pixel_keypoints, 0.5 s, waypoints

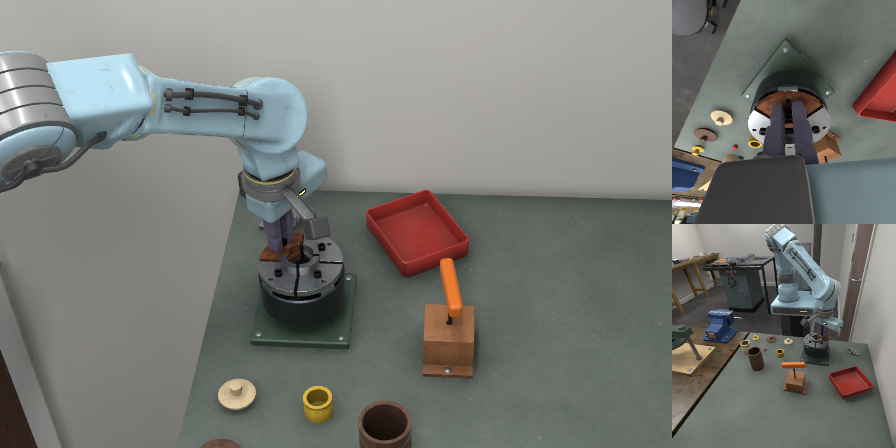R -72 18 1393, 5 73 68, 65 -54 53, 9. Camera 1058, -5 -74 -68

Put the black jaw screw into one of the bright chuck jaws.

R429342500432463501443451498
